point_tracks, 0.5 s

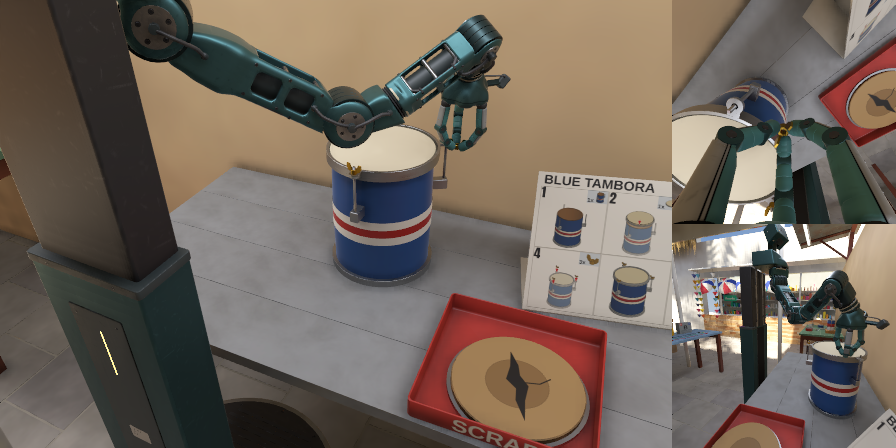R 251 -170 1130, -1 82 58, -12 57 -81, 10, tips 0 -14 152, 12 7 152, -10 6 152. Base. Camera 831, -4 -83 -55
0: (464.3, 85.9, 1.061)
1: (455.3, 138.2, 1.142)
2: (456.2, 144.6, 1.118)
3: (0.000, -0.014, 0.152)
4: (0.012, 0.007, 0.152)
5: (-0.010, 0.006, 0.152)
base: (0.000, 0.000, 0.000)

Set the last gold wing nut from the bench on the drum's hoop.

0: (454.5, 61.3, 1.106)
1: (448.5, 114.8, 1.181)
2: (450.9, 118.4, 1.164)
3: (0.000, -0.006, 0.149)
4: (0.007, 0.000, 0.148)
5: (-0.009, 0.002, 0.151)
